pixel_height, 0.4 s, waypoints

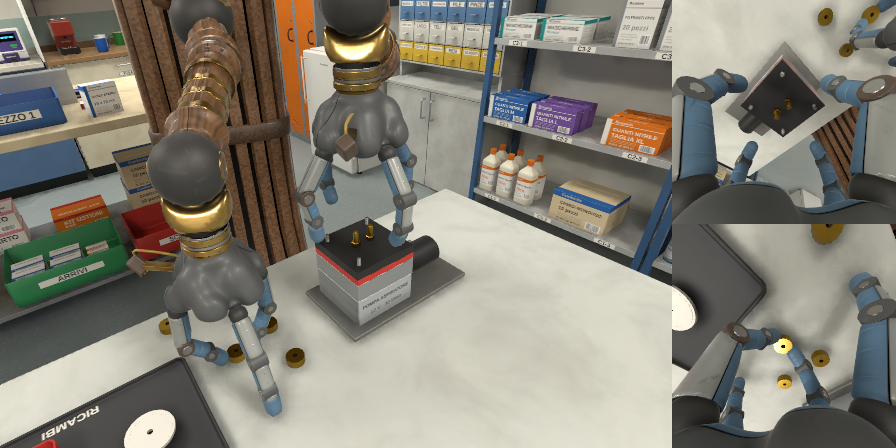R -172 454 409, 0 100 0, 81 0 59, 21, tips 0 -21 178, 116 0 177, 0 20 178, -116 0 177. L 21 303 524, 0 100 0, -81 0 -58, 135, tips 0 77 179, 77 0 179, 0 -77 179, -76 0 179. Camera 472, -3 52 85, 100 5 0

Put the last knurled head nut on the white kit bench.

R234345021500500500505t500496500i501500500m501503500r499500499 L361235128500500500484t500492499i489500499m500511499r511500499
